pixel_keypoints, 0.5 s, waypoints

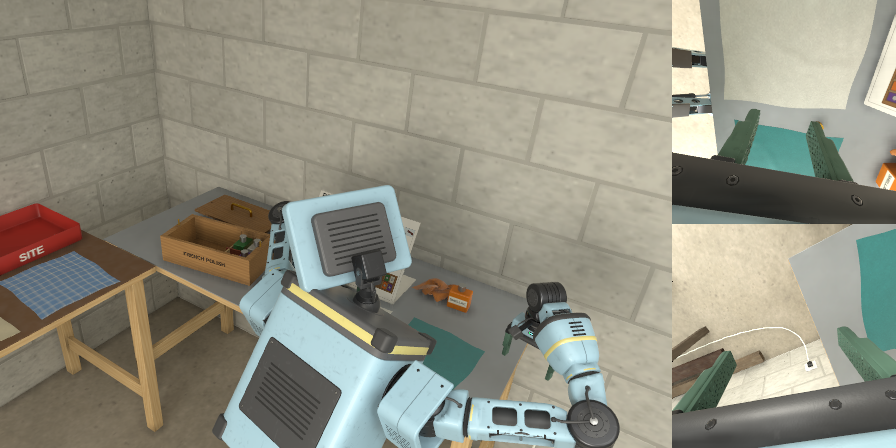R 493 356 1380, -5 88 48, -71 -37 60, 110. L 95 194 1679, -5 88 48, 65 -34 68, 51. Base. Camera 1137, 6 -88 -48

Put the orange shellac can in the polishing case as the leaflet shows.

R699650500 L581542524581579527581598520 B500500500
